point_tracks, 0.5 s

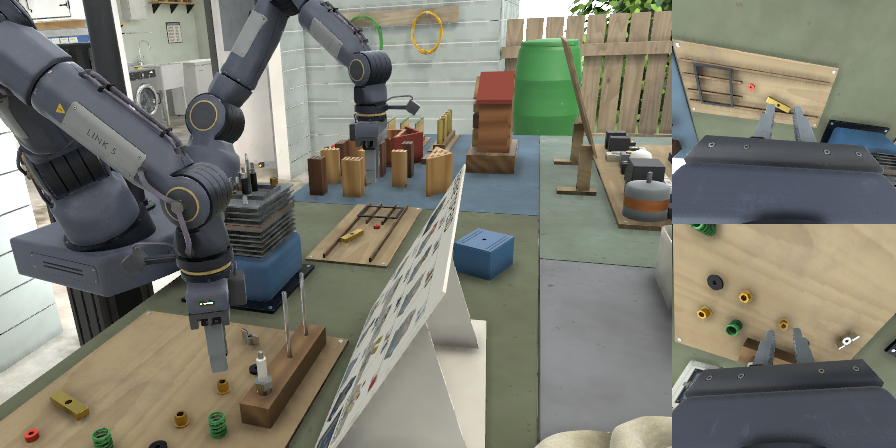R -157 175 731, 5 94 34, -18 -32 93, 25. L 80 -106 1185, 5 94 34, -26 34 -90, 26. Base. Camera 462, -5 -94 -34
0: (206.4, 272.4, 0.691)
1: (217.6, 363.5, 0.710)
2: (218.4, 345.0, 0.752)
10: (370.4, 118.5, 1.144)
11: (369.7, 176.9, 1.164)
12: (374.0, 171.4, 1.206)
base: (0.000, 0.000, 0.000)

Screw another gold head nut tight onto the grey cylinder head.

0: (209.8, 298.4, 0.703)
1: (220.9, 387.2, 0.723)
2: (221.0, 367.7, 0.765)
